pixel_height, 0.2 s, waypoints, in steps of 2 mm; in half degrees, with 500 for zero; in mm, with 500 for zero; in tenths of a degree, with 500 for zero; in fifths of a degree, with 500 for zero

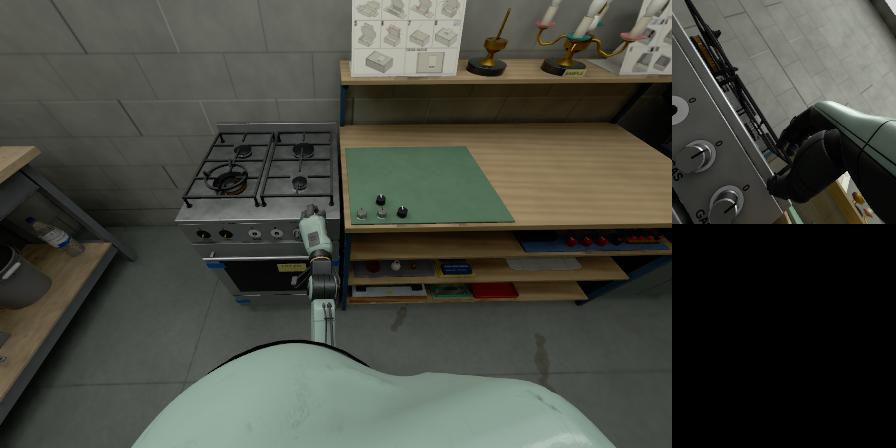R -64 629 535, 15 53 84, -36 -76 54, 43, tips 20 25 149, 31 87 150, 8 87 150, -13 49 79. Base. Head -29 50. Camera 1531, 0 77 64, 100 0 0

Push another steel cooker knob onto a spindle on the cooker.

R321218456490499498499t500500500i500501500m499499500r500500500 B500500500
